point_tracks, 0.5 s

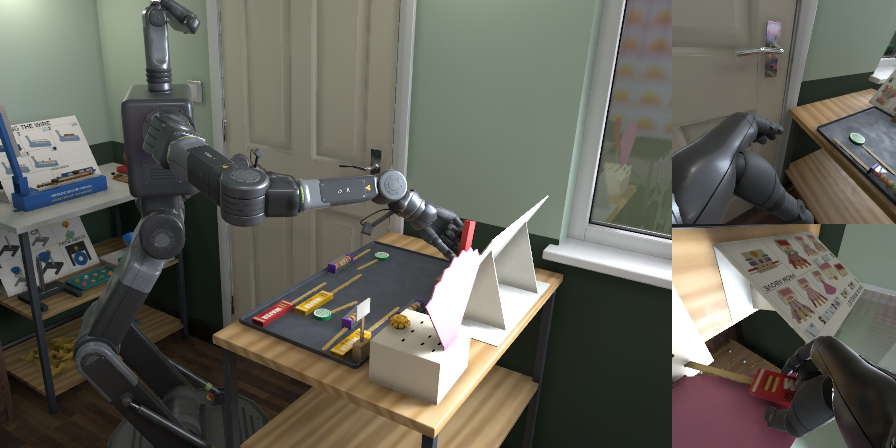R 266 74 1352, 60 72 -35, 50 1 87, 28, tips 16 17 124, 15 77 126, 6 43 74, -10 40 66, -21 39 59. L -132 -72 2045, 52 83 -19, -74 32 -60, 96, tips 15 12 123, 21 -106 124, 4 -106 125, -13 -107 122, -28 -104 102. Base. Camera 789, 2 -94 -35
0: (421.9, 217.3, 1.394)
1: (454.0, 257.4, 1.331)
2: (461.3, 256.5, 1.373)
3: (0.016, 0.017, 0.124)
4: (0.015, 0.077, 0.126)
5: (0.006, 0.043, 0.074)
6: (-0.010, 0.040, 0.066)
7: (-0.021, 0.039, 0.059)
10: (276.6, 171.1, 2.068)
11: (280.9, 206.4, 2.011)
12: (308.3, 195.8, 2.080)
13: (0.015, 0.012, 0.123)
14: (0.021, -0.106, 0.124)
15: (0.004, -0.106, 0.125)
16: (-0.013, -0.107, 0.122)
17: (-0.028, -0.104, 0.102)
base: (0.000, 0.000, 0.000)

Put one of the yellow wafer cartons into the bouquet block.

0: (410.9, 208.2, 1.412)
1: (440.7, 248.7, 1.350)
2: (449.2, 247.3, 1.393)
3: (0.016, 0.014, 0.124)
4: (0.015, 0.080, 0.126)
10: (276.6, 171.1, 2.068)
11: (280.9, 206.4, 2.010)
12: (308.3, 195.8, 2.080)
